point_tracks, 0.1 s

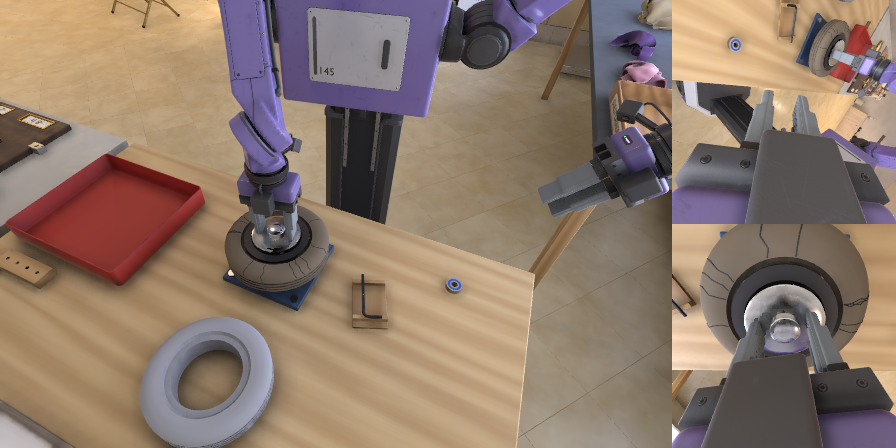R -113 7 706, -2 68 73, -98 -17 13, 50. L 323 -35 559, -71 41 57, -69 -55 -47, 25. Base. Camera 637, 2 -68 -73
0: (267.4, 177.3, 0.618)
1: (292.7, 229.8, 0.701)
2: (257.1, 223.4, 0.710)
10: (649.4, 158.2, 0.490)
11: (546.5, 190.1, 0.548)
12: (559.2, 207.8, 0.569)
base: (0.000, 0.000, 0.000)

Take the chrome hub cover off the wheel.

0: (267.5, 177.3, 0.617)
1: (282.4, 228.0, 0.703)
2: (267.2, 225.3, 0.707)
10: (649.4, 158.4, 0.490)
11: (546.6, 190.3, 0.548)
12: (559.2, 207.9, 0.569)
